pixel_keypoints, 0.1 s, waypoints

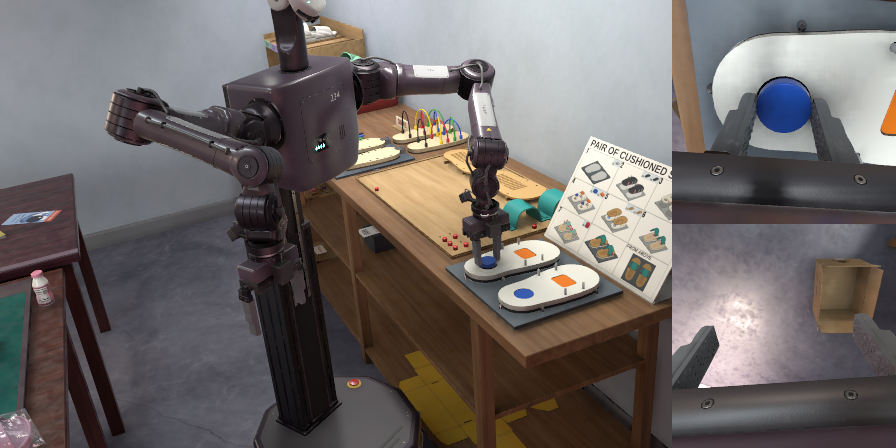R -107 163 1317, 12 90 42, 64 -40 66, 110. L 390 87 1833, 13 90 42, 93 -25 26, 44. Base. Camera 953, -13 -90 -42

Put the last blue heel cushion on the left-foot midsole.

R431545500417656500465605500 L647490502659549501639557502 B501500500
